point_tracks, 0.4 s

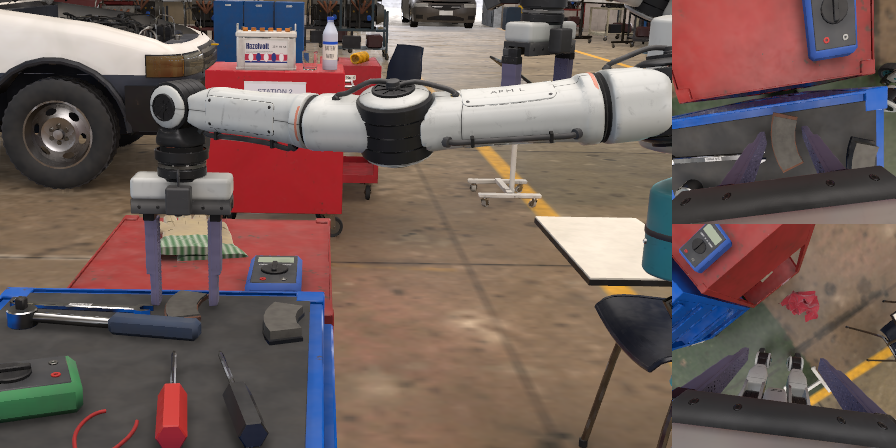R 308 -146 1437, -2 97 26, 70 -17 70, 128. L -204 96 1250, -2 97 26, 100 1 2, 66. Camera 1319, 2 -97 -26
0: (538.7, 51.4, 1.406)
1: (505.8, 134.4, 1.386)
2: (557.7, 124.8, 1.489)
10: (182.2, 208.0, 1.219)
11: (215.9, 294.2, 1.251)
12: (152.7, 293.3, 1.249)

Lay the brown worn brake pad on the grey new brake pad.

10: (182.0, 205.8, 1.218)
11: (207.2, 292.0, 1.250)
12: (161.4, 291.3, 1.249)
